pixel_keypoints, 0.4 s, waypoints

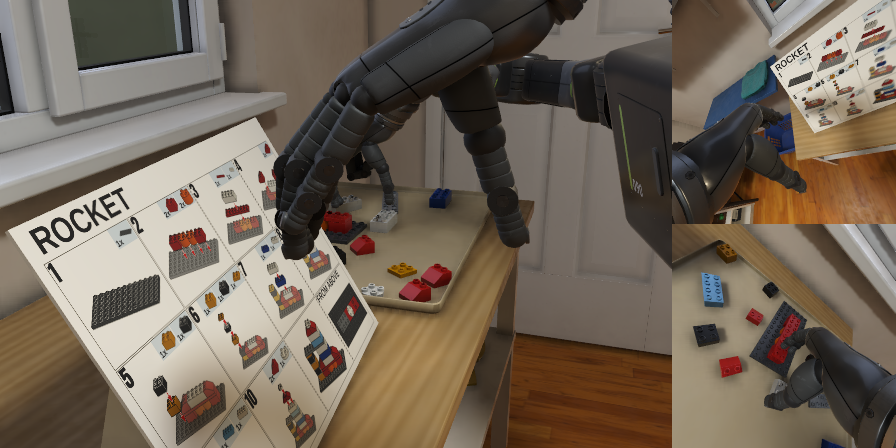R 45 -44 1158, 14 95 28, -91 1 41, 80, tips 15 -1 124, 24 94 126, 6 94 126, -10 40 66, -21 39 59. L 40 1 385, 3 95 32, 99 0 -10, 96, tips 15 12 123, 21 -106 124, 4 -106 125, -13 -107 122, -28 -104 102. Base. Camera 406, -3 -95 -32

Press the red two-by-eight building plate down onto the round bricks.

R516353499554456498497459500t500499500i500501499m500500500r500500500l500500500 L570172500
